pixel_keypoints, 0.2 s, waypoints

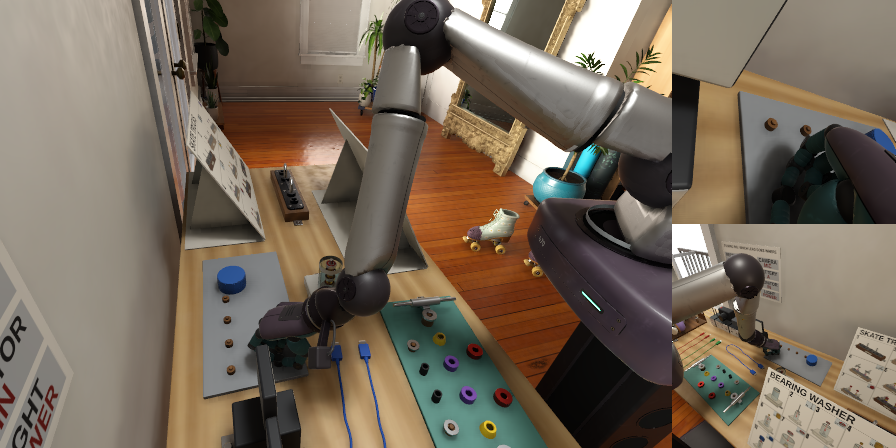R -100 239 623, -12 82 56, -96 -25 15, 5, tips 18 31 107, 19 60 108, 7 43 71, -10 40 63, -21 39 57. Base. Camera 562, 8 -83 -56

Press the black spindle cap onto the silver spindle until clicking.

R447618499450692499439686499t500505497i501493497m500500497r500500497l501500498 B500500500
